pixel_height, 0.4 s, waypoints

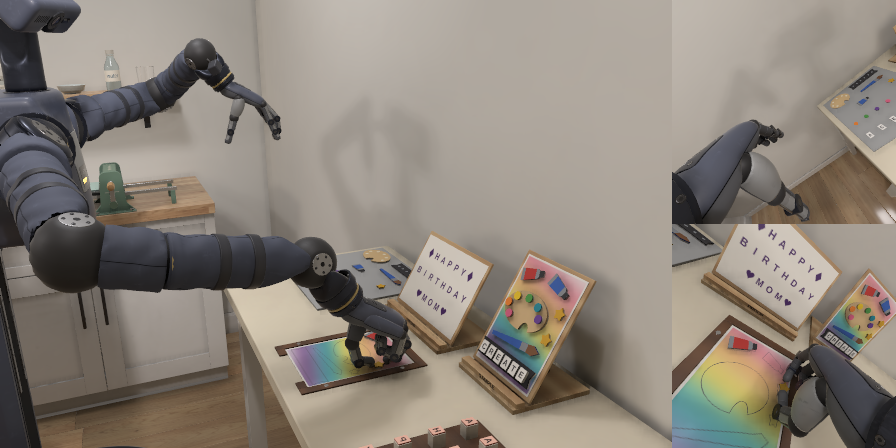R 52 495 845, 0 100 0, 97 0 23, 6, tips 17 32 107, 18 60 108, 7 45 62, -10 43 56, -22 42 51. L -208 215 1455, 0 100 0, -95 0 -30, 96, tips 15 12 123, 21 -106 124, 4 -106 125, -13 -107 122, -28 -104 102. Camera 495, -1 29 96, 100 4 0

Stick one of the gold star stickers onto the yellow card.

R378366000500497500494t500502498i501495497m500499500r500500500l500500500 L252136280
